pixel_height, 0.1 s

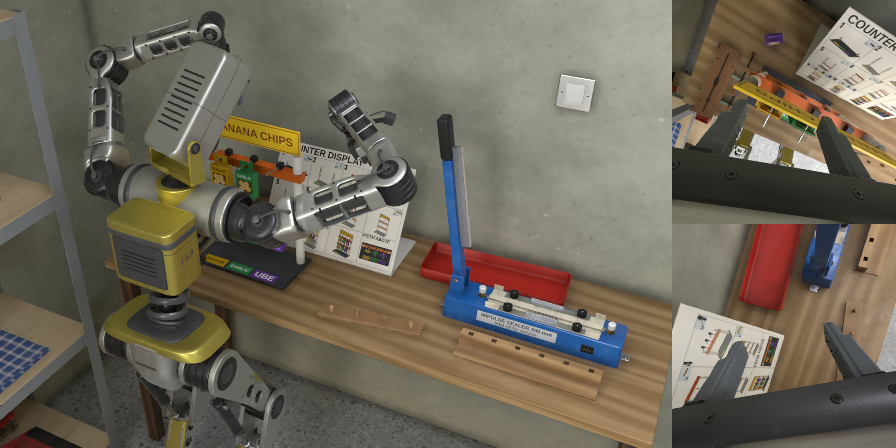R 123 943 1698, 50 87 2, 3 0 -100, 79. L -292 830 1891, 5 98 20, 98 -1 -22, 72. Base. Camera 1294, 0 54 84, 100 0 0

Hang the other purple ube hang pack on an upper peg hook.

R384171351 L224098444490492502500
